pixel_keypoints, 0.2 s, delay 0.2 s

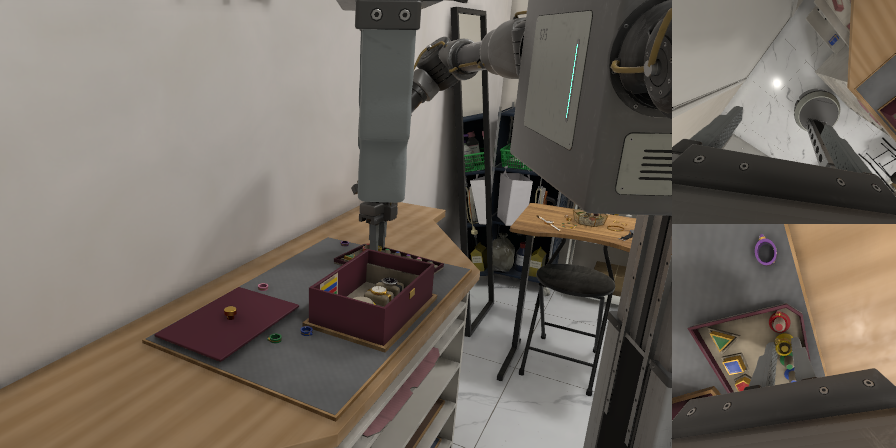R 107 54 1434, -2 95 32, 61 -25 76, 22. L 23 -42 306, -2 95 32, 4 -32 95, 110. Base. Camera 552, 2 -95 -32

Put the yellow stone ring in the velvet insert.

R542468502538536508541532497 L551089500 B500500500
